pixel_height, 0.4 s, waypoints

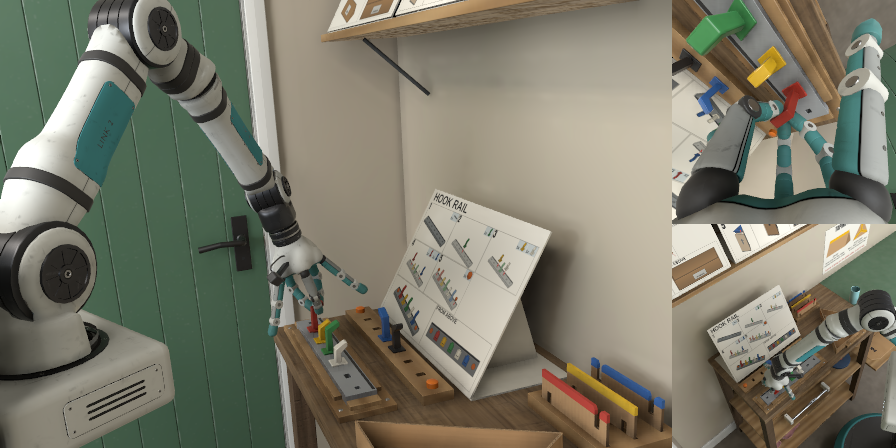R -75 465 1201, 28 96 9, -27 -1 96, 12, tips 0 -15 147, 100 -32 140, 8 10 147, -8 11 146, -95 -31 143. Base. Camera 548, -2 24 97, 100 7 0

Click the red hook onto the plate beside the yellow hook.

R315305081500500500489t500515491i500500500m493487492r505490494l495498496
